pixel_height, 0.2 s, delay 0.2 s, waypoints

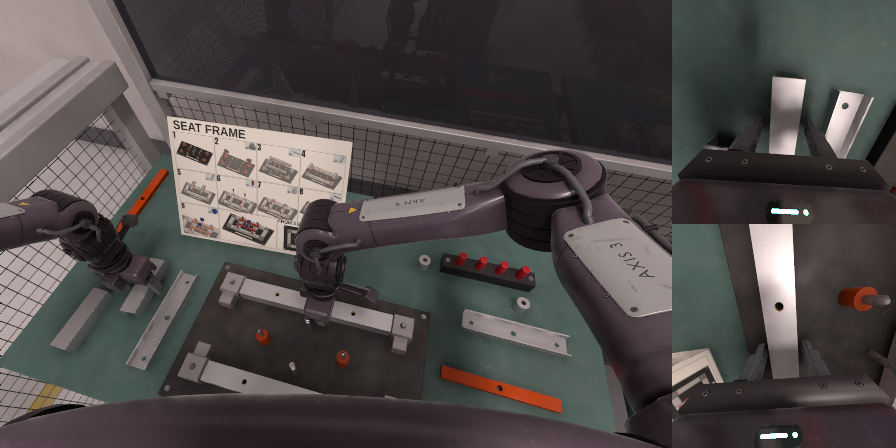R -22 685 245, 0 100 0, -25 0 -97, 49. L -445 713 308, 0 100 0, 98 0 -20, 60. Base. Head 3 56. Camera 712, 0 83 56, 100 0 0

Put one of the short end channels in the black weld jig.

R324307027501501501500 L144285000501500500440 B500499500 E498500
